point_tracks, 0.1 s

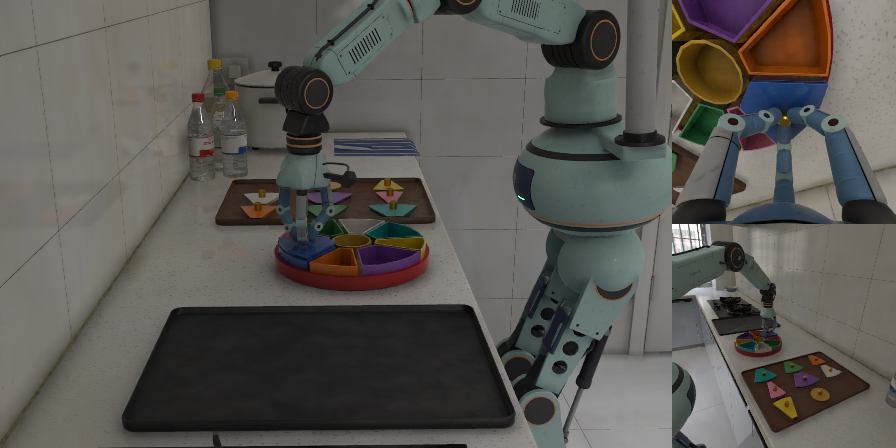R -55 19 1402, -1 94 33, -90 14 -42, 9, tips 0 -11 145, 11 7 145, -12 7 146. Base. Camera 514, -1 -95 -30
0: (303.1, 166.9, 1.363)
1: (311.1, 232.8, 1.408)
2: (295.8, 235.2, 1.396)
3: (0.000, -0.011, 0.145)
4: (0.011, 0.007, 0.145)
5: (-0.012, 0.007, 0.146)
base: (0.000, 0.000, 0.000)

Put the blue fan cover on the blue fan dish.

0: (303.2, 169.2, 1.364)
1: (314.6, 234.4, 1.413)
2: (292.3, 238.0, 1.395)
3: (-0.001, 0.013, 0.129)
4: (-0.019, -0.011, 0.120)
5: (0.019, -0.013, 0.118)
